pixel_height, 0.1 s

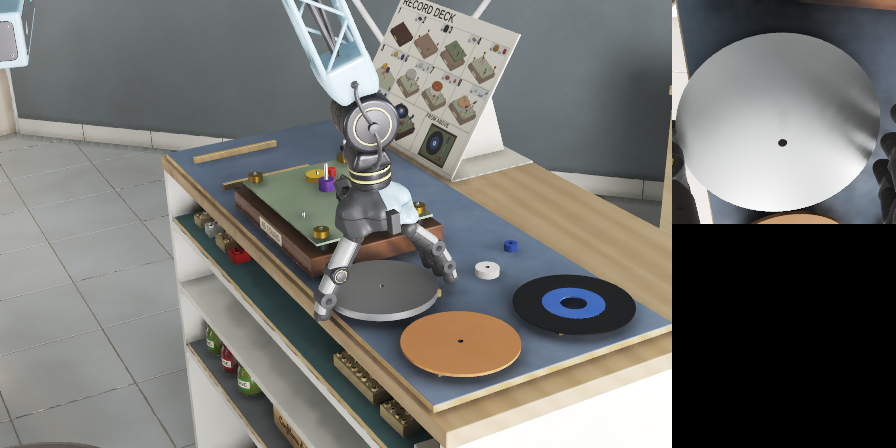R 40 764 1396, 7 100 4, 89 -8 46, 152, tips 0 -100 171, 30 100 171, 0 100 172, -30 101 171. Base. Camera 795, -2 42 91, 100 4 0

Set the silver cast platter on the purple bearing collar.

R382287031500500500500t500504502i500500500m500500500r500500500 B500500500
